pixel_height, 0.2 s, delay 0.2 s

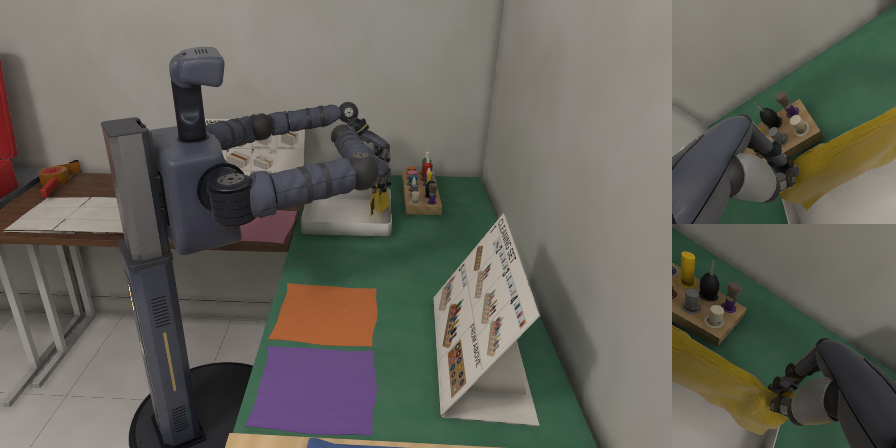R 132 692 1629, 4 99 13, 100 -3 -8, 0, tips 14 37 126, 25 49 125, 7 53 126, -10 43 56, -22 42 50. L 146 690 1820, 2 99 -14, -100 4 8, 0, tips 13 -41 124, 22 -45 124, 6 -53 126, -10 -43 56, -22 -42 51. Base. Camera 842, 0 45 89, 100 1 0

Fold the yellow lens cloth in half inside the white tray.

R377189148500500500500t502524491i496491496m499490495r500500500l500500500 L377167150500500500500t504482493i499506497m500509496r500500500l501501500
